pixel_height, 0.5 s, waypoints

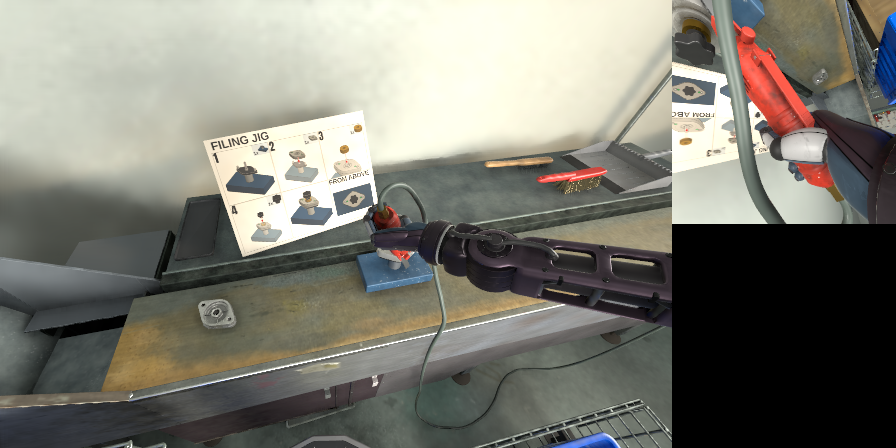R 69 313 358, -37 -20 91, -73 67 -15, 0, tips 46 52 79, 22 44 97, 6 25 76, -6 23 78, -16 30 77. Base. Head 22 45. Camera 572, 0 71 71, 100 0 0

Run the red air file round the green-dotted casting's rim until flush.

R372207260505491498500t493512490i495492496m499500496r500499496l503497495 B500500500 E500500
